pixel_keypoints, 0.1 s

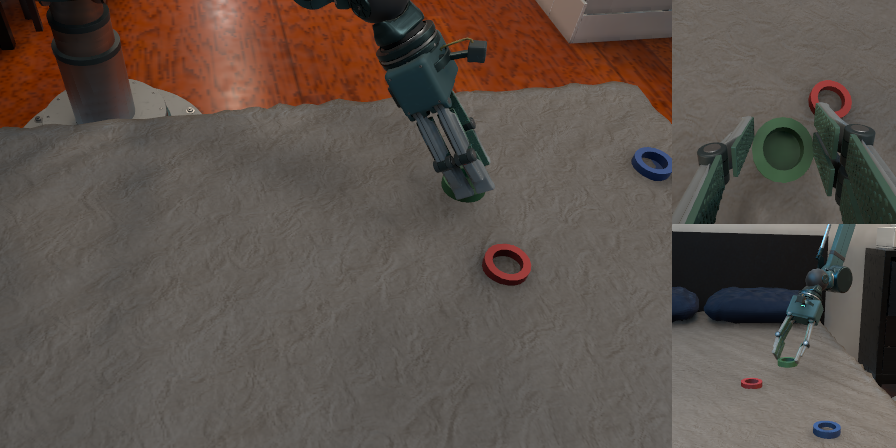R 214 -88 958, 52 74 42, -30 62 -72, 65. Camera 745, 6 -66 -75

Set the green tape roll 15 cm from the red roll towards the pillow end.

R586349469627426467617470471
